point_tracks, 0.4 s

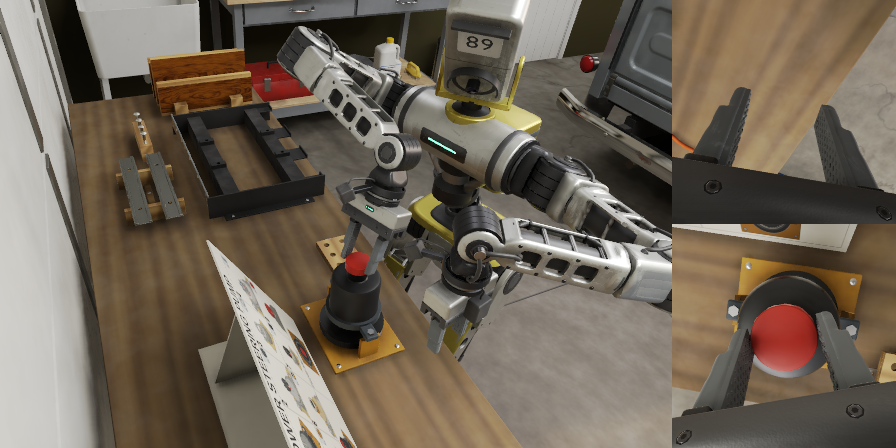R 41 64 945, -29 88 39, -72 -47 52, 48. L 175 176 830, -6 78 63, 77 -36 52, 50. Base. Camera 828, 6 -78 -63
0: (379.6, 199.1, 0.899)
1: (372.2, 268.1, 0.928)
2: (344.3, 249.2, 0.963)
10: (462.0, 280.5, 0.755)
11: (460.1, 324.2, 0.848)
12: (430.9, 344.8, 0.812)
base: (0.000, 0.000, 0.000)

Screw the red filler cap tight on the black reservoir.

0: (378.5, 199.7, 0.898)
1: (374.1, 269.8, 0.927)
2: (341.9, 248.6, 0.965)
10: (462.0, 280.5, 0.755)
11: (460.0, 324.2, 0.848)
12: (430.9, 344.8, 0.812)
